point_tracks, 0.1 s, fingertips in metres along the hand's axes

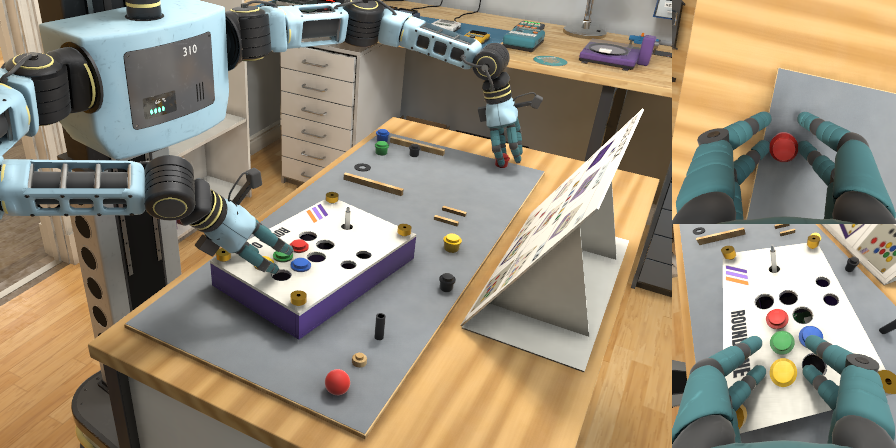R -108 41 1064, 53 41 74, 61 42 -67, 44, tips 18 -30 131, 19 30 131, -19 29 131, -19 -29 131. L 400 -160 1526, 29 87 40, -31 48 -82, 26, tips 19 21 131, 19 -21 131, -19 -24 132, -19 24 132. Base. Camera 679, 3 -86 -52
0: (217.9, 217.7, 0.974)
1: (256.8, 239.8, 1.085)
2: (278.6, 257.7, 1.042)
3 thumb: (0.018, -0.030, 0.131)
4 index: (0.019, 0.030, 0.131)
5 middle: (-0.019, 0.029, 0.131)
6 ring: (-0.019, -0.029, 0.131)
10: (499.0, 104.3, 1.478)
11: (508.1, 157.5, 1.507)
12: (509.9, 149.6, 1.545)
13 thumb: (0.019, 0.021, 0.131)
14 index: (0.019, -0.021, 0.131)
15 middle: (-0.019, -0.024, 0.132)
16 ring: (-0.019, 0.024, 0.132)
base: (0.000, 0.000, 0.000)

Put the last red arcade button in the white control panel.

0: (215.2, 209.0, 0.964)
1: (254.8, 232.2, 1.074)
2: (276.6, 249.9, 1.032)
5 middle: (-0.019, 0.030, 0.131)
10: (496.9, 99.5, 1.461)
11: (506.2, 153.4, 1.489)
12: (508.1, 145.5, 1.528)
13 thumb: (0.019, 0.022, 0.131)
15 middle: (-0.019, -0.020, 0.131)
16 ring: (-0.019, 0.020, 0.131)
